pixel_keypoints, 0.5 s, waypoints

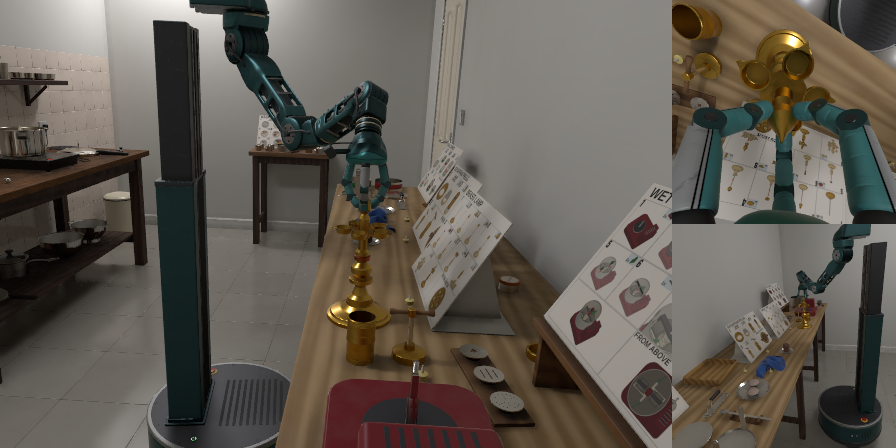R 65 -47 1145, -3 96 26, 10 -26 96, 24, tips 0 -22 151, 16 9 151, -18 10 151. Base. Camera 535, 4 -96 -26

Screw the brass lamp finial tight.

R531389499522468513533467486t500516493i481489489m519489489 B500500500
